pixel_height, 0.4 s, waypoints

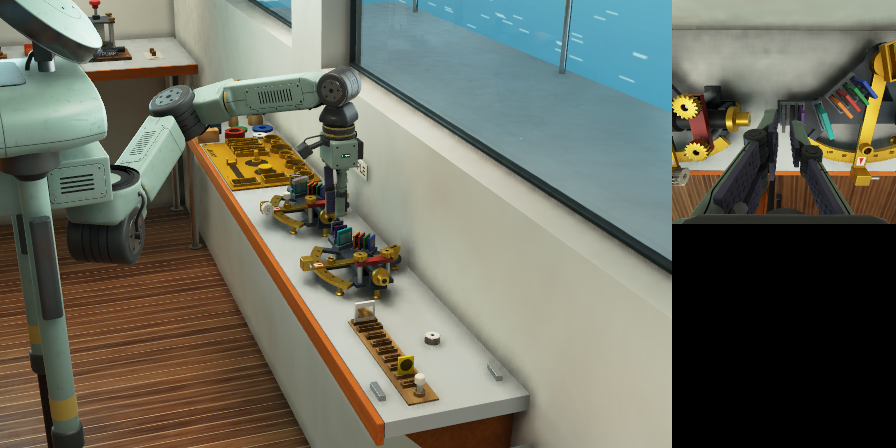R 9 681 1727, 0 100 0, 32 0 -95, 12. Base. Camera 776, 0 38 92, 100 -1 0

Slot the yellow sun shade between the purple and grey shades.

R355228111500500500500
